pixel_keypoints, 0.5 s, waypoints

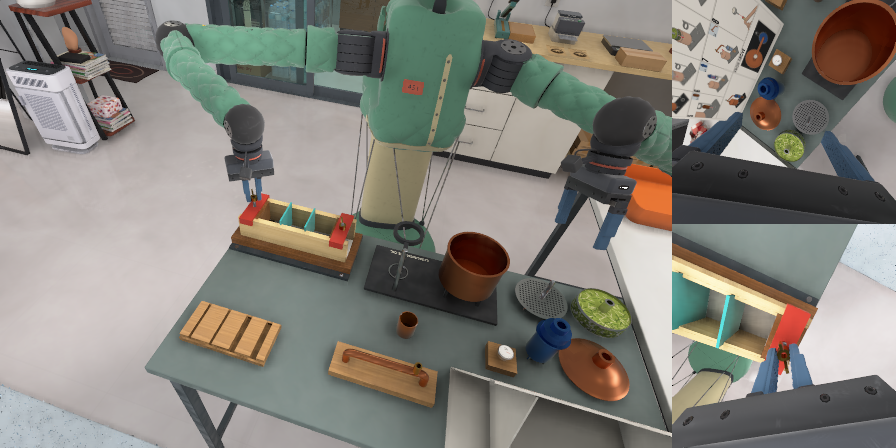R -219 -75 971, -6 72 69, -94 19 -28, 17. L 486 11 730, -10 91 40, -5 -41 91, 110. Base. Camera 1525, 6 -72 -69

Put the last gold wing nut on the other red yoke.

R413406511421461507414463512 L765420500722488500764529500 B500500500
